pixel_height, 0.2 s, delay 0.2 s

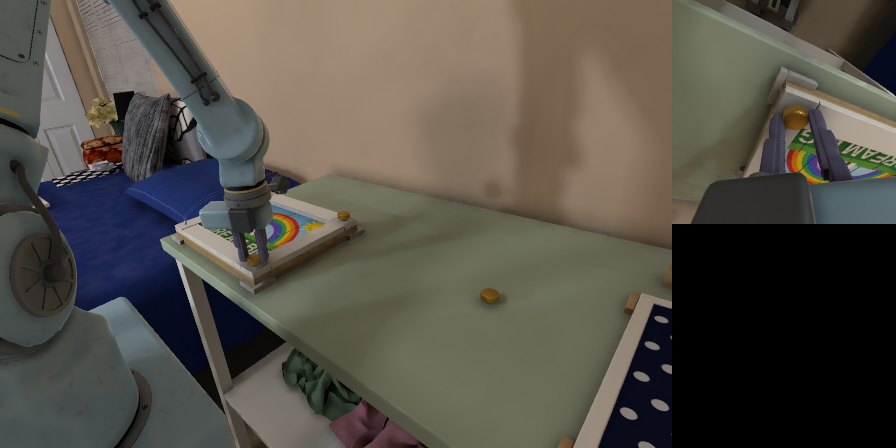R -152 287 527, 0 100 1, -98 0 17, 23. Base. Camera 341, -4 42 91, 100 10 0

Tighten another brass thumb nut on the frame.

R260252055499487500510 B500500500
